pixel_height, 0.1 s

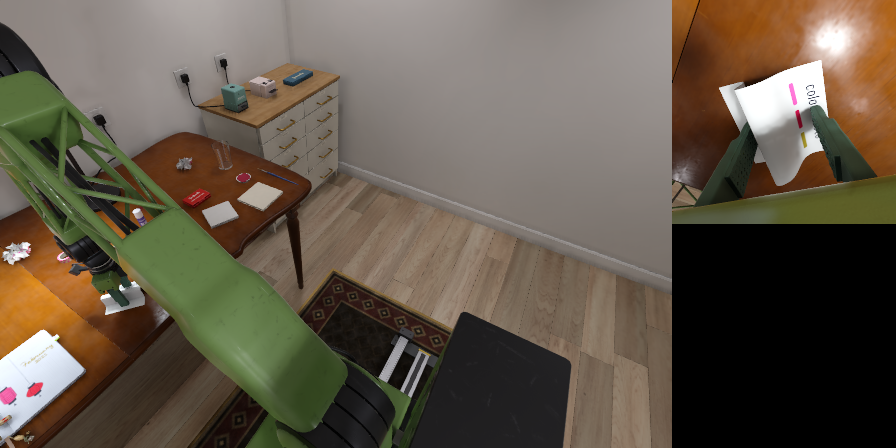R -633 846 565, 0 100 0, -33 0 94, 60. Base. Camera 852, 0 70 72, 100 0 0

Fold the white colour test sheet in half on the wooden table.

R125294004500500500490 B500500500
